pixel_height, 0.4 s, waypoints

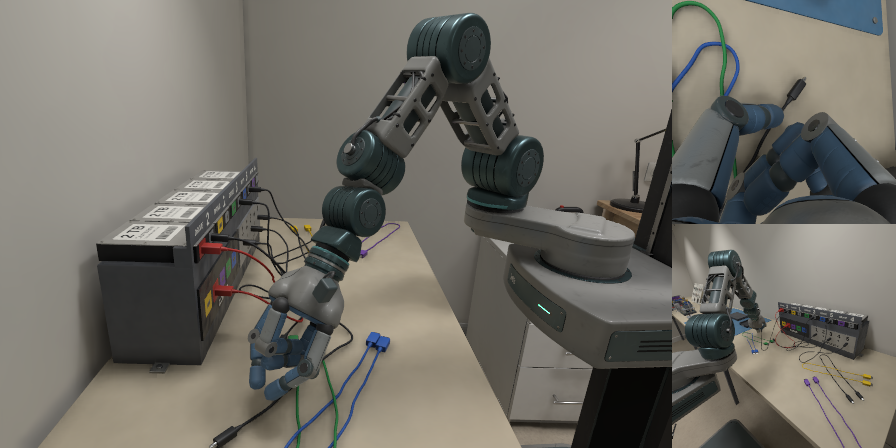R -79 379 455, -42 76 -49, -75 0 66, 8, tips 0 -14 157, -23 0 95, 0 13 157, 16 0 125. Base. Camera 434, 1 33 95, 100 -3 0

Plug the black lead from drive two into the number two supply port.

R240420014500501500501t500501500i499500503m500500500r504500495
